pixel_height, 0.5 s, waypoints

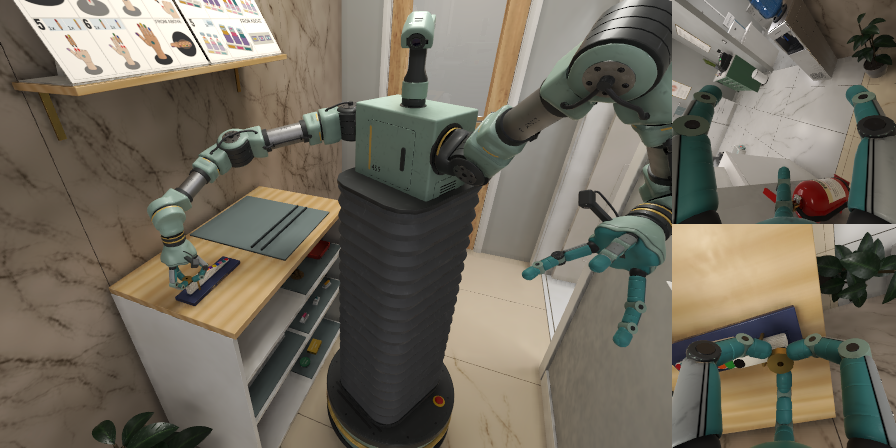R -455 671 798, -1 100 0, -93 0 -36, 25, tips 0 -24 132, 15 3 130, -19 12 131. L 352 341 379, -78 41 -47, -37 30 88, 142, tips 0 82 147, 71 -41 147, -71 -41 147. Base. Camera 732, -1 51 86, 100 1 0

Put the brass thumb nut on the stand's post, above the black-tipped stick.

R186282061500500500517t500492500i509509499m492504501 L580290392 B500500500
